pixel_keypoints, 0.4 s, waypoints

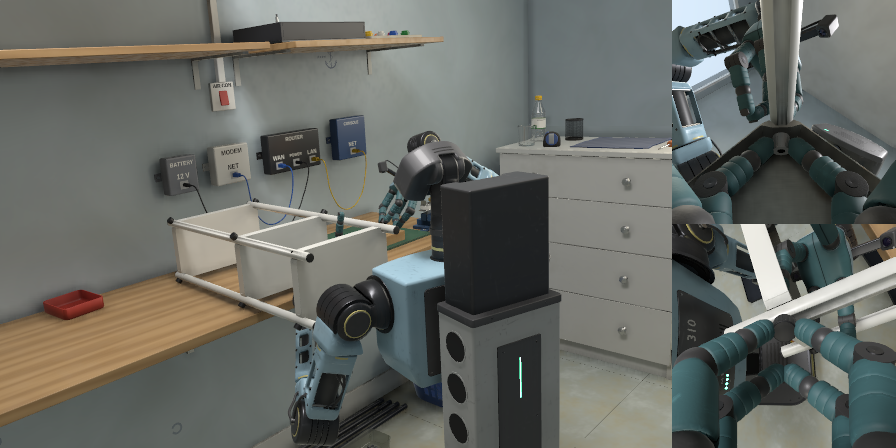R 135 -5 1545, -40 88 -26, -38 10 92, 12, tips 18 -13 131, 19 14 131, -19 6 128, -19 -6 128. L 83 25 1541, 66 -75 -4, -60 -50 -62, 112, tips 19 92 115, 19 -92 115, -19 -14 131, -19 10 131. Base. Camera 1346, -8 -97 -23

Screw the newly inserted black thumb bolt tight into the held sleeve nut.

R571431495552488494556495484t500513495i500480491m500490495r500511495 L500568500517494500548533500i500500500m500512496r500488494 B500500500
